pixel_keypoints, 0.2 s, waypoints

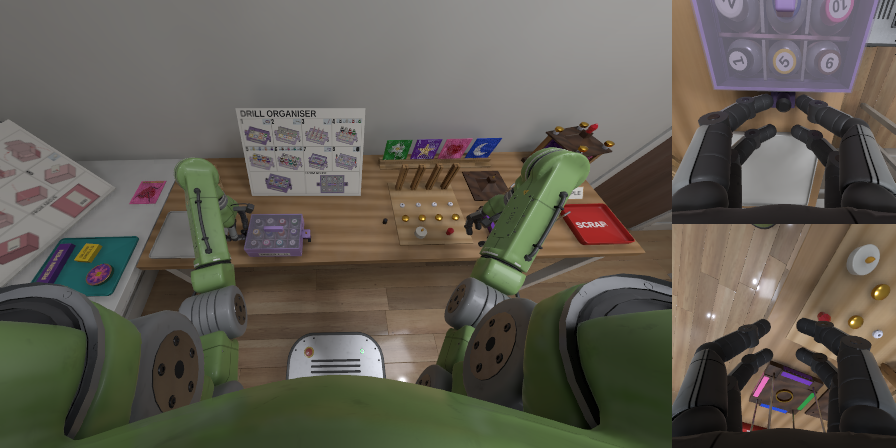R 418 30 646, 0 53 85, -50 -74 46, 26, tips 18 -21 146, 18 21 147, -18 21 147, -18 -21 147. L -316 23 720, 0 52 85, 1 85 -52, 22, tips 19 19 147, 18 -19 146, -18 -16 146, -18 16 146. Base. Camera 684, 0 -53 -85

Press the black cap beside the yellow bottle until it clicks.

R670478501650525498636503504t500500501i500501500m500501500r500499500 L386477500399520496403499503t500500500i500499500m500498501r500502501 B500500500
